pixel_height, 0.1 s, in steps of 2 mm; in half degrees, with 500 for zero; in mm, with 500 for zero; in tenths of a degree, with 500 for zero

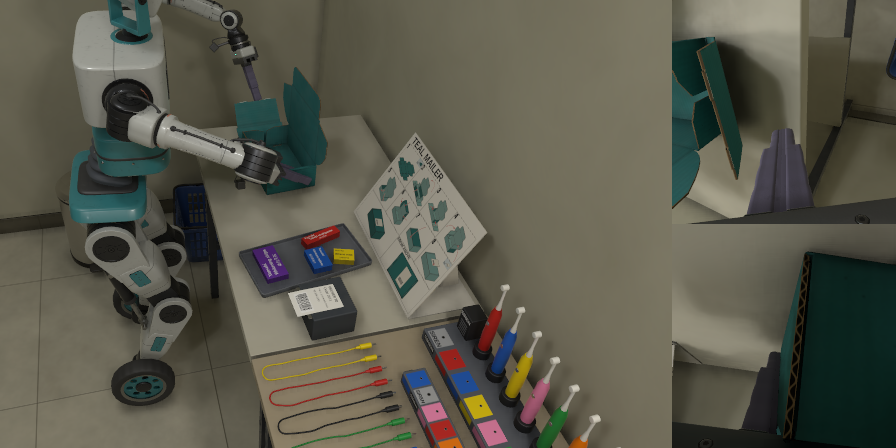R 14 1163 1549, 77 53 34, -40 -1 92, 9. L -166 1104 1907, 36 87 -34, -37 47 80, 0. Base. Camera 1997, 6 65 76, 100 -9 0

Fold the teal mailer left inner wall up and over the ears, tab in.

R304181412502500495497 L261107429494496489500 B500500500
